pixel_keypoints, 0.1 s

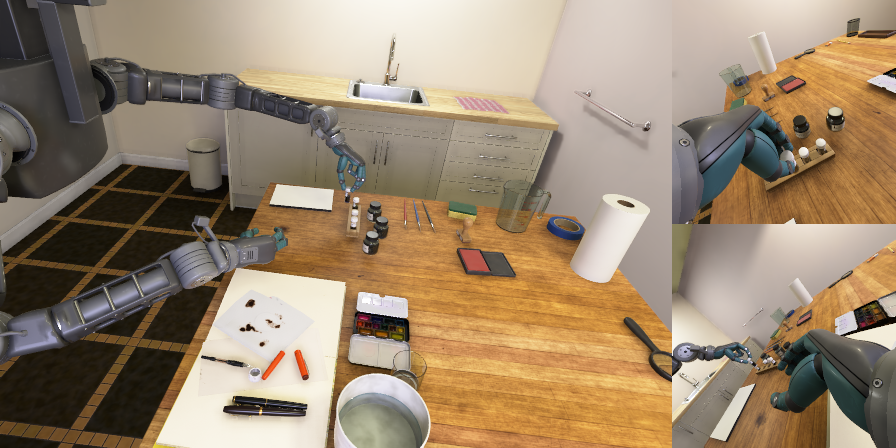R -169 21 974, 2 -29 96, 100 10 0, 35, tips 15 21 124, 23 71 125, 7 72 125, -10 40 66. L 41 -116 1265, -12 95 28, -98 -15 9, 12, tips 15 -32 124, 24 -60 126, 6 -60 125, -10 -43 56. Base. Camera 1594, 8 -84 -53

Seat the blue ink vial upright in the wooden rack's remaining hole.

R419537500419510500439513500t500500500i500500500m500501500r500500500 L523391509515447509521449510t502485495i498509497m500505498r500500500 B500500500
